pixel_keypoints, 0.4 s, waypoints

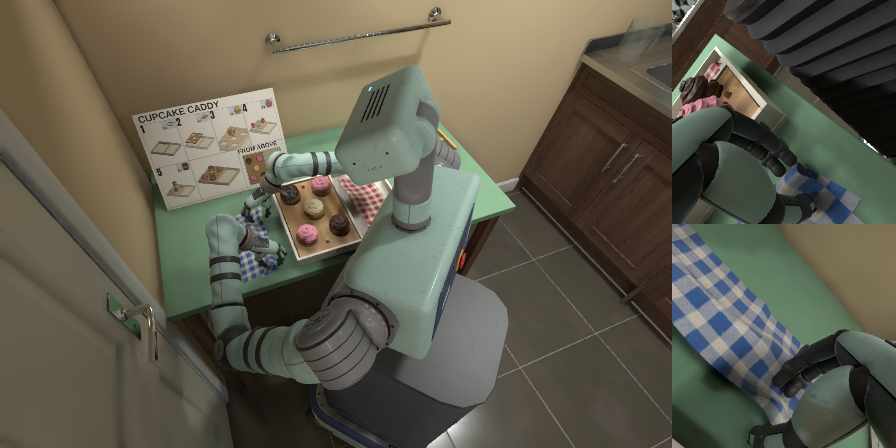R -243 -22 1166, -3 62 78, -94 25 -23, 35, tips 12 15 105, 18 63 105, 4 63 105. L -184 112 1054, -1 62 79, -97 19 -17, 26, tips 13 -21 104, 17 -59 105, 3 -60 105. Base. Camera 1717, 2 -62 -78

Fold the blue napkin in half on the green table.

R416451504426489500417493506t502521495i500488497m500495499 L429520501428558502441554501t500492499i500505500m500503500 B500500500
